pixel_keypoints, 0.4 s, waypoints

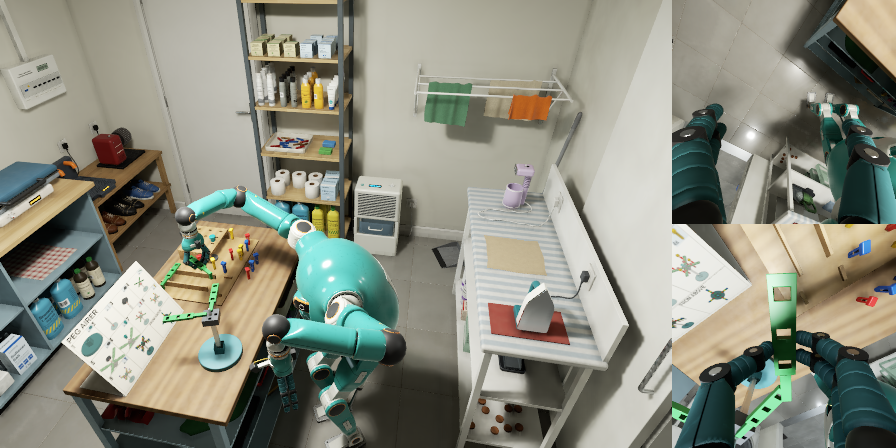R -556 161 1726, 2 81 59, 65 -46 60, 20, tips 0 -18 145, 12 19 146, -12 18 147. L -147 456 1211, 1 82 58, -35 -54 77, 126, tips 0 75 145, 12 -74 147, -12 -74 147. Base. Camera 2201, -2 -81 -58

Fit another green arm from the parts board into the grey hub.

R355530448361569451364563449t500514495i500490497m500488496 L444697500441707500454771500
